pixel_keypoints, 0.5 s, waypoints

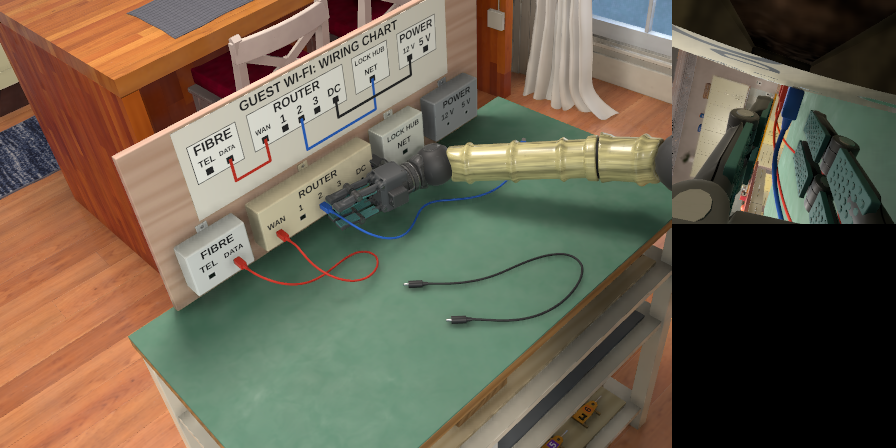R 10 -27 1419, -85 42 -31, 13 75 65, 32. Camera 970, -13 -75 -64

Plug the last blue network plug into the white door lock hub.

R554441500503464501506491498
